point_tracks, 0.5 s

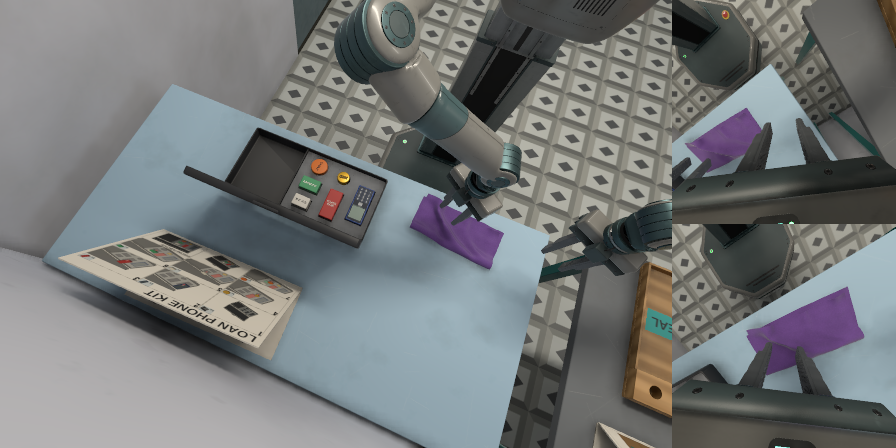R 306 -31 892, -4 32 95, 48 84 -26, 44. L 534 81 812, -10 31 95, 63 76 -18, 44. Base. Camera 903, 3 -31 -95
0: (468.9, 193.3, 0.778)
1: (443.2, 201.5, 0.900)
2: (456.8, 221.4, 0.884)
10: (597.3, 244.2, 0.698)
11: (565.8, 267.0, 0.806)
12: (545.9, 246.3, 0.818)
base: (0.000, 0.000, 0.000)

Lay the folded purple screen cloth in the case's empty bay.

0: (480.2, 205.3, 0.768)
1: (449.7, 215.0, 0.888)
2: (470.8, 228.6, 0.877)
10: (598.0, 244.8, 0.697)
11: (566.6, 267.6, 0.805)
12: (546.5, 246.9, 0.816)
